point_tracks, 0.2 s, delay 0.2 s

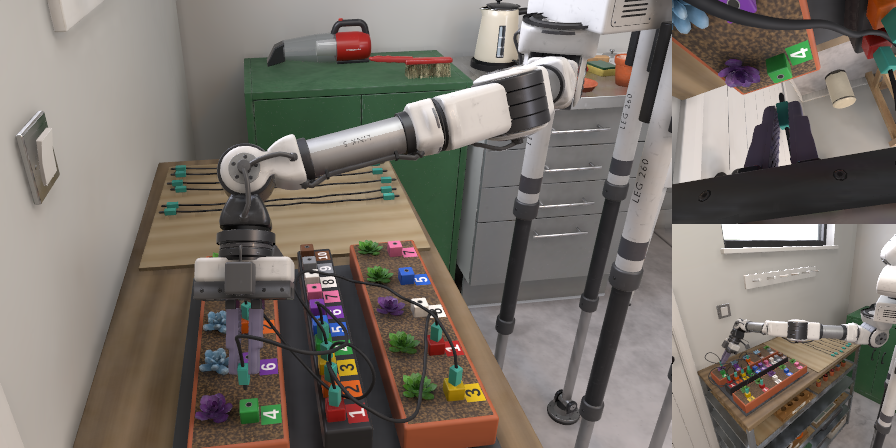R -106 161 706, 1 98 -17, 100 -2 -3, 11. Base. Camera 609, -1 -87 -48
0: (244.9, 258.8, 0.727)
1: (230.1, 362.5, 0.706)
2: (256.6, 362.2, 0.706)
base: (0.000, 0.000, 0.000)

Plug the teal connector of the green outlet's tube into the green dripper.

0: (245.6, 264.5, 0.731)
1: (235.4, 367.7, 0.710)
2: (252.5, 367.6, 0.710)
